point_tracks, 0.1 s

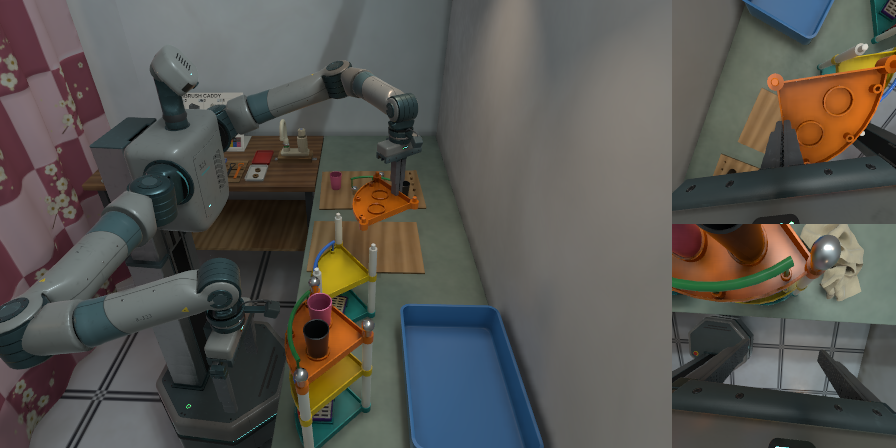R -194 312 899, 2 81 58, -14 58 -80, 128. L 184 -102 1325, 2 81 59, -84 33 -42, 2. Base. Camera 1031, -2 -81 -59
0: (231.3, 336.4, 0.829)
1: (251.2, 345.8, 0.958)
2: (228.7, 408.0, 0.840)
10: (398.1, 153.4, 1.255)
11: (392.8, 190.3, 1.320)
12: (398.6, 188.1, 1.330)
base: (0.000, 0.000, 0.000)

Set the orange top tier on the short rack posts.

0: (231.4, 336.6, 0.829)
1: (251.2, 346.1, 0.958)
2: (228.8, 408.3, 0.840)
10: (395.5, 155.3, 1.248)
11: (390.5, 192.2, 1.314)
12: (395.7, 190.2, 1.322)
